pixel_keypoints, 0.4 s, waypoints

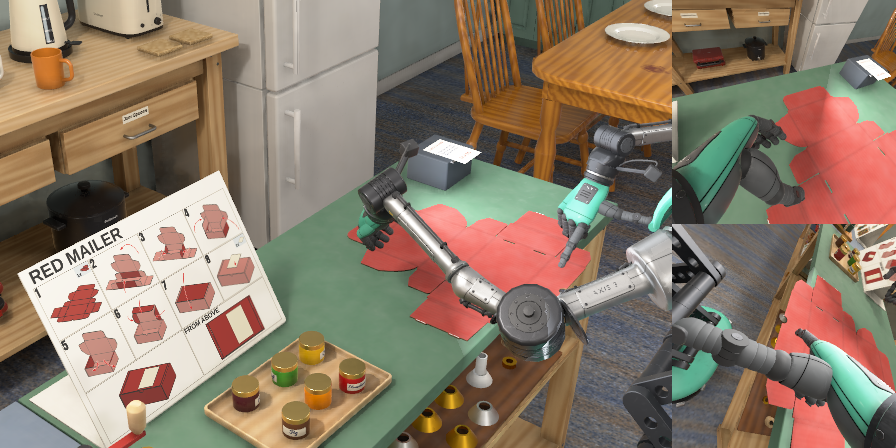R 510 44 1824, 14 78 61, -74 50 -46, 72, tips 122 1 32, 27 143 97, 5 33 82, -9 30 78, -19 32 73. L 126 21 1662, 58 52 62, 67 13 -73, 74, tips 15 -2 124, 21 -91 126, 4 -91 125, -13 -93 122, -28 -94 107. Base. Camera 1805, 1 -86 -50

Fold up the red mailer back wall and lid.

R750467498760521498734553499t500500500i500500500m500500500r500500500l501500500 L519466499580498505538503503t500500500i500500500m500500500r500500500l500500500 B500500500
